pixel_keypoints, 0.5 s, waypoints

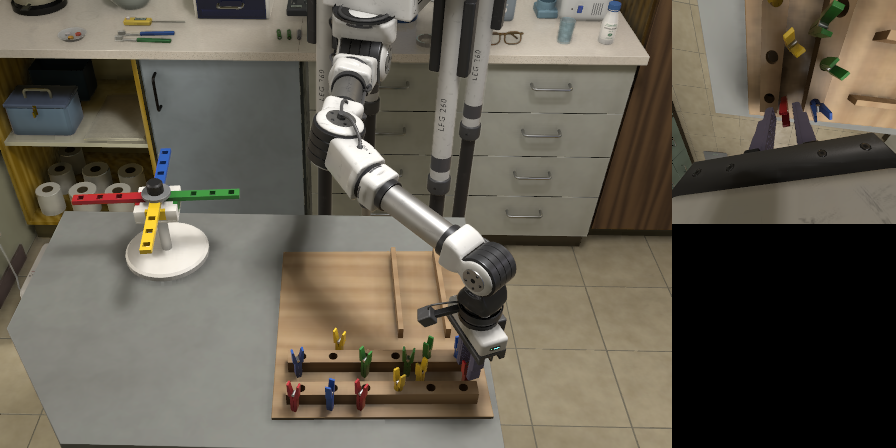R 222 236 1214, -1 76 65, -35 -61 71, 24. Base. Camera 1030, 0 -76 -64

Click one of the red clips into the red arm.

R640638502634719507626702496 B500500500
